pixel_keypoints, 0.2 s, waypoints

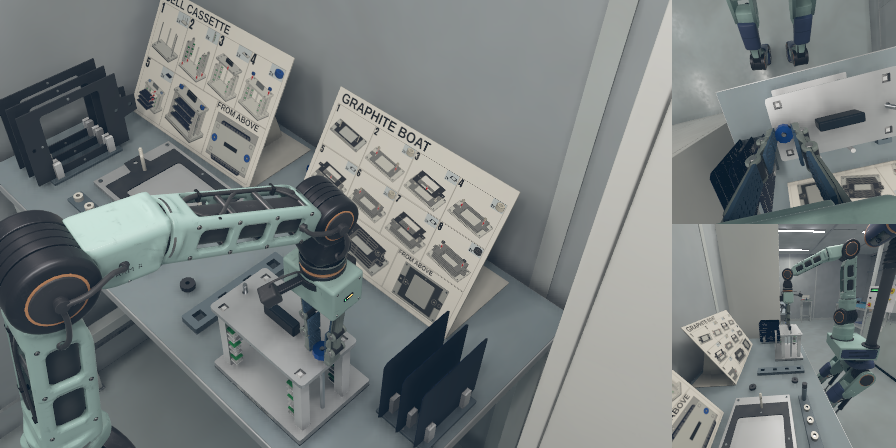R -20 180 1162, -2 70 71, -72 -50 48, 27. Base. Camera 1135, 1 -71 -70

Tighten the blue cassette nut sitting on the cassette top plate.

R487600499492683505482671494
